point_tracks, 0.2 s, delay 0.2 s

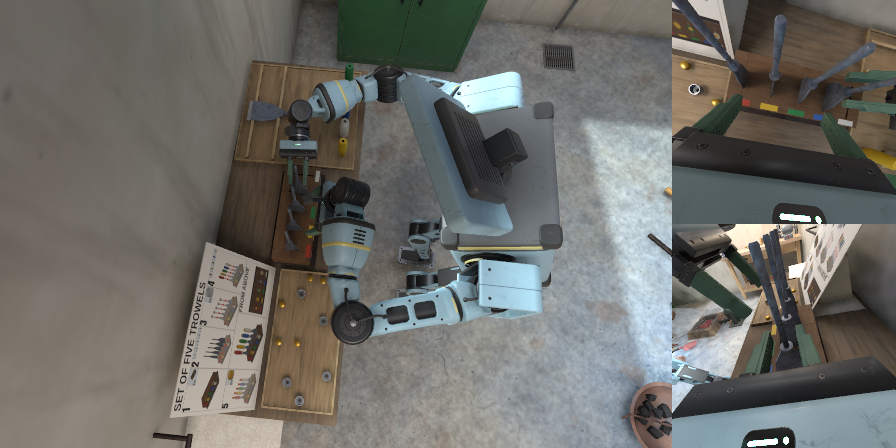R -116 -130 1217, -2 100 -5, -100 -2 -2, 32. L -68 -32 1159, -51 21 83, 10 -95 30, 110. Base. Camera 1282, 2 -31 -95
0: (297.8, 141.2, 1.223)
1: (305.3, 180.4, 1.217)
2: (288.1, 179.9, 1.216)
10: (332.7, 201.2, 1.059)
11: (314.3, 191.1, 1.179)
12: (308.9, 233.3, 1.140)
base: (0.000, 0.000, 0.000)

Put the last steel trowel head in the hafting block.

0: (294.7, 122.2, 1.223)
1: (304.9, 161.5, 1.231)
2: (287.8, 161.9, 1.225)
10: (332.7, 201.2, 1.059)
11: (314.3, 191.0, 1.179)
12: (309.0, 233.2, 1.140)
